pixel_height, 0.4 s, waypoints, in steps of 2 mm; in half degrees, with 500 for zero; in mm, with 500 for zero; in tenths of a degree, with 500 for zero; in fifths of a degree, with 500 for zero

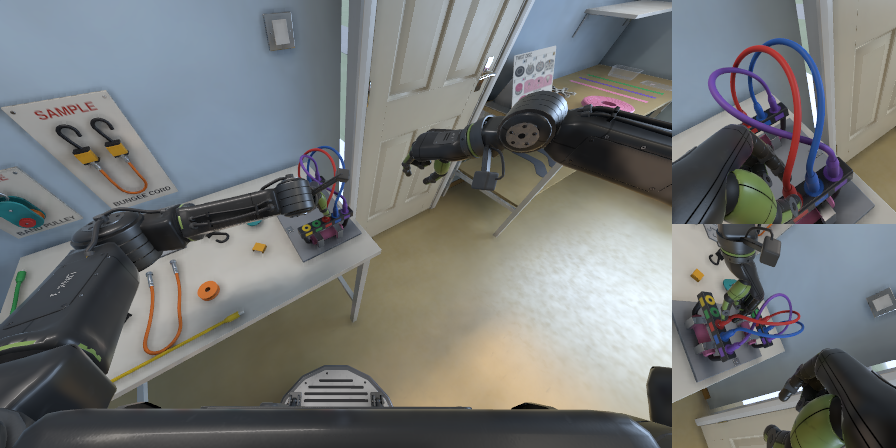R 191 329 421, 5 94 34, -86 -12 49, 16, tips 16 25 124, 15 69 125, 6 43 74, -10 40 66, -21 39 60. L -29 468 446, 36 92 15, 31 3 -95, 5, tips 15 -33 124, 15 -61 125, 6 -44 74, -10 -40 66, -22 -39 59. Base. Head 0 50. Camera 1389, 0 77 64, 100 0 0

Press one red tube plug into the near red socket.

R417175530500500500499t500500500i500500500m500500500l500500500 L325209460500500500495t502487496i502513496m500500499r500500499l501500499 B500500500
